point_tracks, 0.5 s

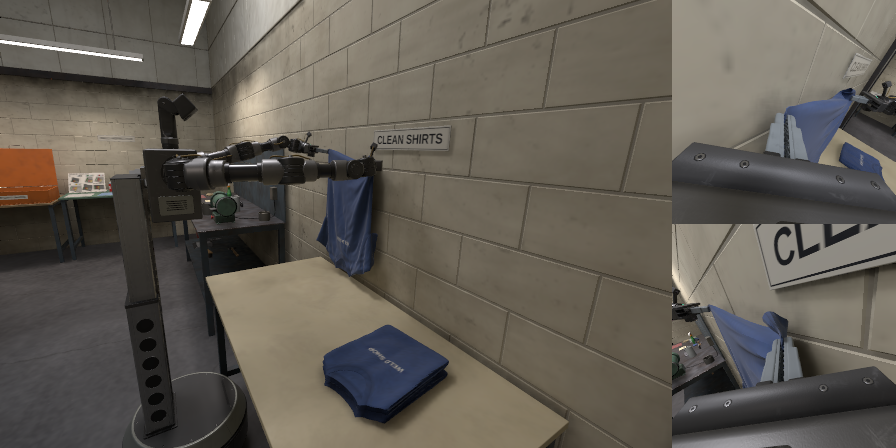R 169 -277 1426, 22 -23 95, 97 7 -21, 3. L -56 -429 1805, 93 23 -27, -32 22 -92, 3. Base. Camera 722, 2 -97 -24
0: (368.0, 165.0, 1.312)
1: (368.6, 163.6, 1.428)
2: (373.6, 163.8, 1.423)
10: (307.1, 147.4, 1.838)
11: (324.9, 150.6, 1.794)
12: (326.2, 150.6, 1.816)
base: (0.000, 0.000, 0.000)

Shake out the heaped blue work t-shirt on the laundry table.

0: (366.8, 168.5, 1.313)
1: (367.9, 166.9, 1.429)
2: (372.2, 167.0, 1.424)
10: (306.3, 150.1, 1.840)
11: (324.0, 153.4, 1.795)
12: (325.5, 153.3, 1.819)
